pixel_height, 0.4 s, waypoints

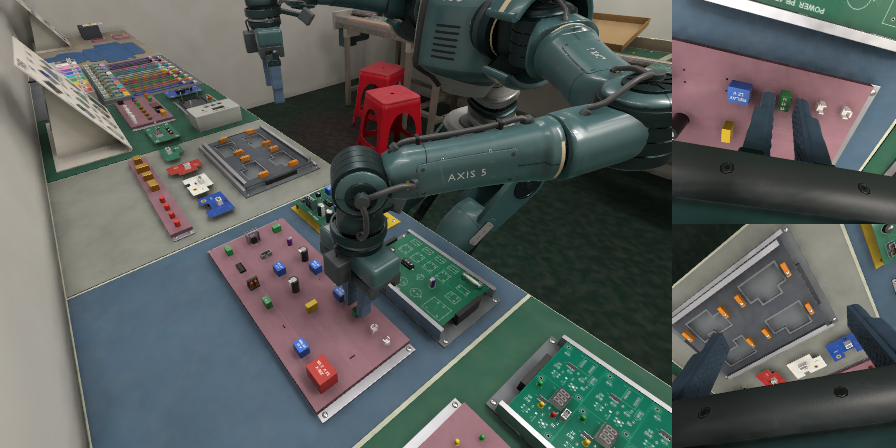R -145 249 781, 0 100 0, 29 0 -96, 110. L 15 416 327, -1 100 -1, 60 0 -80, 18. Base. Camera 454, -2 63 77, 100 4 0

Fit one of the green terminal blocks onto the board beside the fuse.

R273087205 L357305029500500500500
